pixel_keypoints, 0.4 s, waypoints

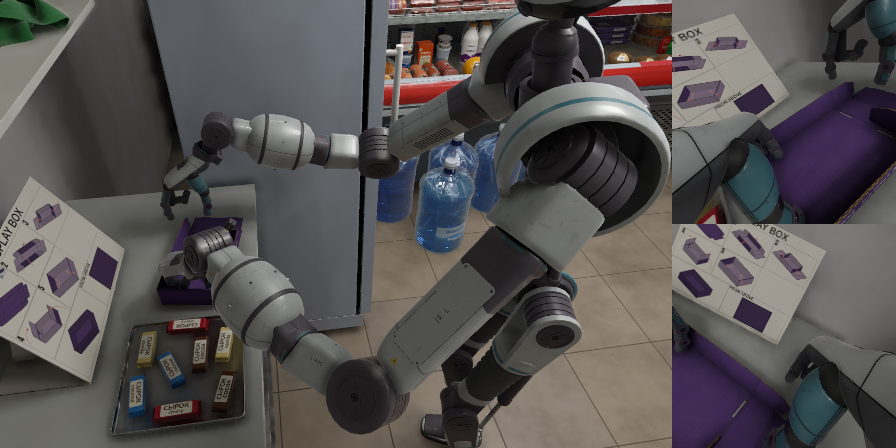R -413 -33 1406, 4 84 53, -99 12 -12, 53, tips 22 8 154, 21 108 155, 9 54 93. L -357 157 1253, 6 63 78, 97 16 -20, 53, tips 21 -7 153, 21 -108 155, 9 -54 93. Base. Camera 948, -1 -76 -65

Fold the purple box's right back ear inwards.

R368441508390494508360499508i500500500m500500500 L344555506369599507348593505t502494501i500501501m500500500 B500500500
